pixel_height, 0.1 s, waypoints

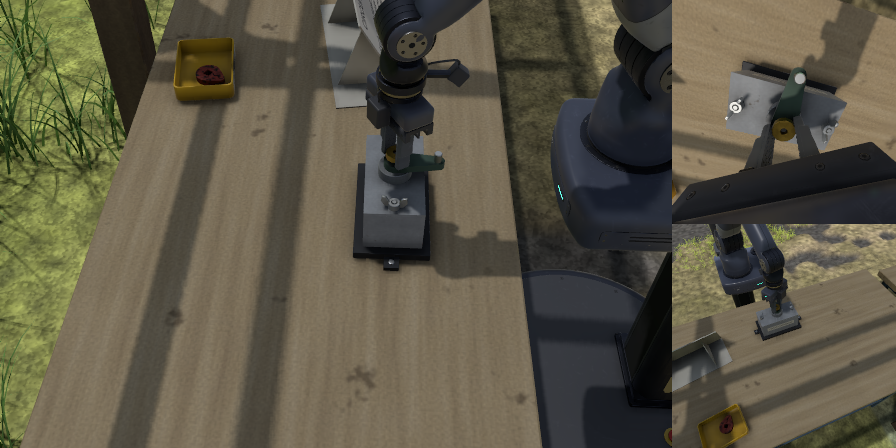R 81 824 871, -1 100 0, 48 1 -88, 29. Base. Camera 958, -1 75 66, 100 1 0

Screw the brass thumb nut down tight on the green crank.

R395152134499552500471 B500500500
